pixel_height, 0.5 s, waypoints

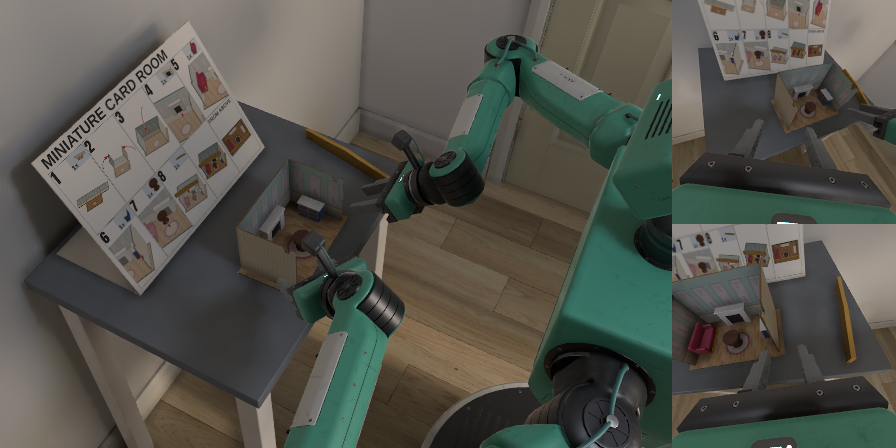R 69 1037 902, -69 64 33, 44 0 90, 40. L -32 945 666, -43 62 66, 83 -2 55, 60. Base. Camera 1103, 1 78 63, 100 -2 0

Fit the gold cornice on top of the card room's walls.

R366154065499520497500 L303275158500500500500 B500500500
